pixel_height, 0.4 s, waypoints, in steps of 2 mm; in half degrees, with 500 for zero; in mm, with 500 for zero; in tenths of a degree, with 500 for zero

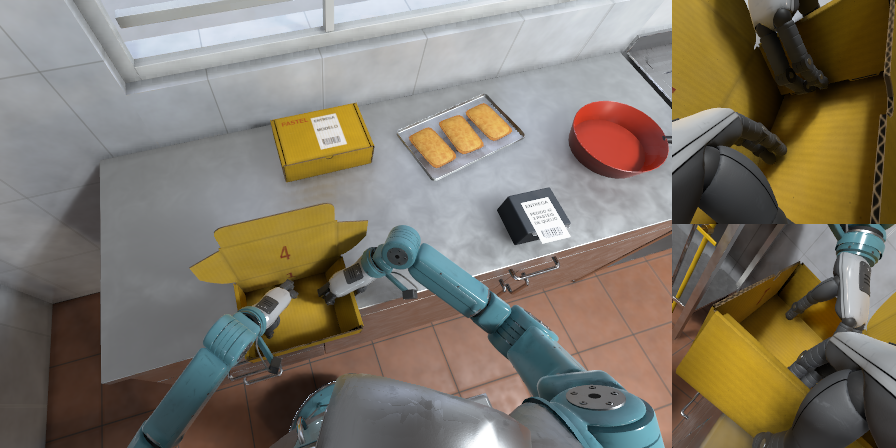R 29 853 238, -6 100 -1, -96 -6 -27, 40, tips 15 21 124, 21 76 125, 4 76 126. L -116 861 197, 0 100 2, -45 2 -89, 90, tips 15 6 124, 21 -98 125, 4 -100 125. Base. Camera 1777, 1 89 45, 100 -1 0

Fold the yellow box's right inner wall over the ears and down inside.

R344294460502500491460t503531490i499477495m500487497 L280316450498500500485t503494501i500500500m500506502 B500500500
